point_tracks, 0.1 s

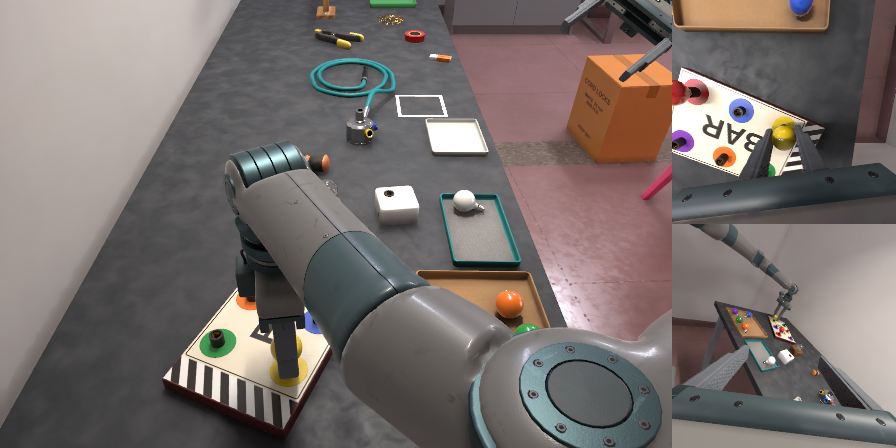R 464 -313 939, -76 58 -29, -64 -72 26, 128. L -61 162 667, 1 78 63, 13 62 -77, 39. Camera 603, -1 -78 -63
0: (636.7, 15.8, 0.975)
1: (629.1, 73.9, 0.920)
2: (565.0, 20.9, 0.959)
10: (279.0, 284.6, 0.592)
11: (287.7, 371.2, 0.645)
12: (284.9, 333.6, 0.690)

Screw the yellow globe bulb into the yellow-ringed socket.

0: (636.6, 15.8, 0.975)
1: (628.9, 74.0, 0.920)
2: (564.9, 20.9, 0.959)
10: (278.8, 286.0, 0.593)
11: (274.8, 368.4, 0.651)
12: (296.9, 338.3, 0.687)
